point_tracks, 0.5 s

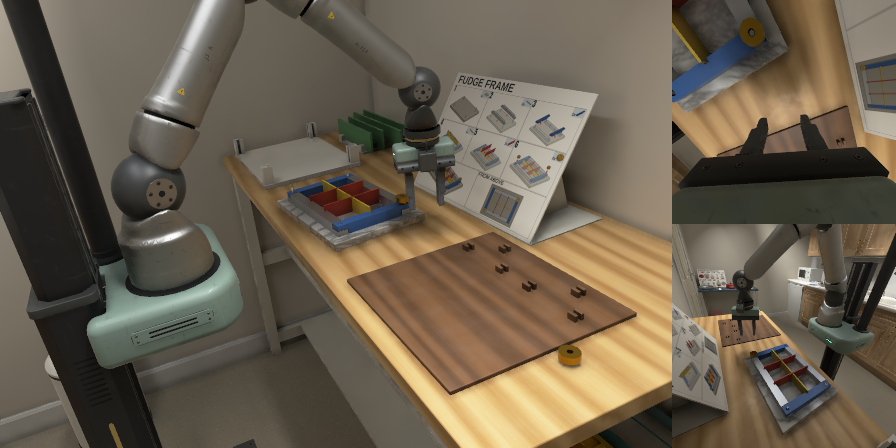R 180 -46 1058, 13 90 42, 99 -15 1, 46. Camera 513, -12 -90 -42
0: (421.6, 142.0, 1.007)
1: (408.8, 202.2, 1.058)
2: (441.5, 197.3, 1.058)

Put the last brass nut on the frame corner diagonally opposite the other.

0: (449.1, 154.1, 0.916)
1: (442.1, 223.9, 0.945)
2: (460.7, 209.9, 0.987)
